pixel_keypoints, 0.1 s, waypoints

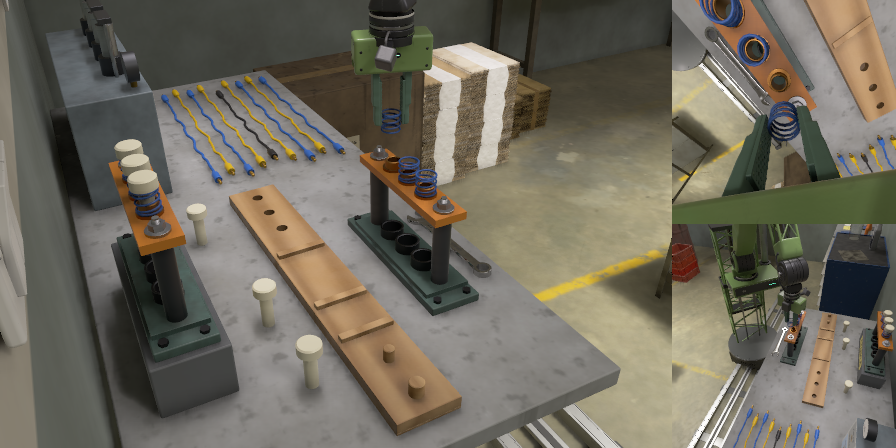R 84 -155 975, 4 84 54, -100 8 -5, 30. Base. Camera 600, -4 -85 -53

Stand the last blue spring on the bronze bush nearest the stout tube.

R555242490567357490542360490 B500500500
